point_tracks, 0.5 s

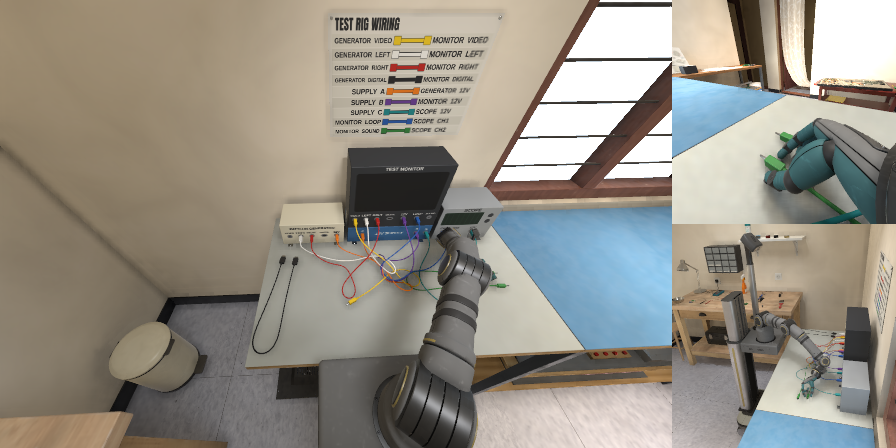R 563 179 822, 71 35 62, 26 68 -68, 12, tips 13 22 105, 13 57 105, 6 36 63. Base. Head -3 45. Camera 718, 0 -71 -71
0: (478.2, 264.0, 0.748)
1: (485.2, 268.1, 0.832)
2: (491.6, 275.3, 0.811)
3: (0.013, 0.022, 0.105)
4: (0.013, 0.057, 0.105)
5: (0.006, 0.036, 0.063)
base: (0.000, 0.000, 0.000)
head: (-0.053, 0.784)

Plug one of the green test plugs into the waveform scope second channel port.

0: (478.1, 264.0, 0.748)
1: (486.4, 269.4, 0.829)
2: (490.4, 274.0, 0.815)
3: (0.013, 0.032, 0.105)
4: (0.014, 0.046, 0.106)
5: (0.005, 0.037, 0.062)
head: (-0.055, 0.784)
